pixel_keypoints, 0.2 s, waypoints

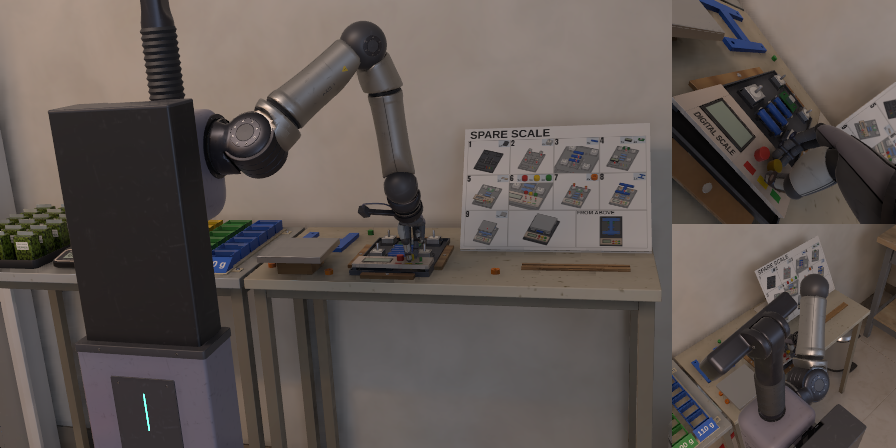R 164 68 1726, 8 96 25, 31 -26 91, 15, tips 12 25 104, 20 52 105, 5 53 105, -8 36 47. Base. Camera 550, -8 -96 -25

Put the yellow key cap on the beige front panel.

R570456501570539498575531503t500496500i500505500m500505500r500499504 B500501500
